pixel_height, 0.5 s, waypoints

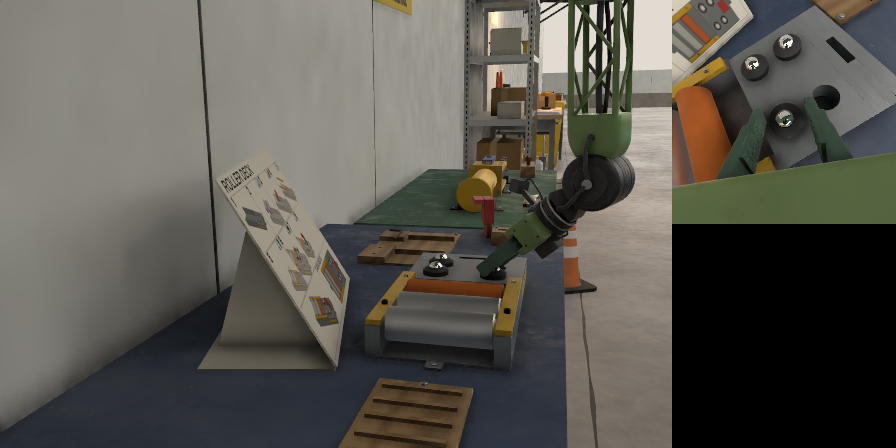R 258 324 1139, -58 68 45, 61 0 79, 51. Base. Camera 384, -1 21 98, 100 3 0

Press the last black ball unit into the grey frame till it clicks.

R495236094480506503510 B500500500
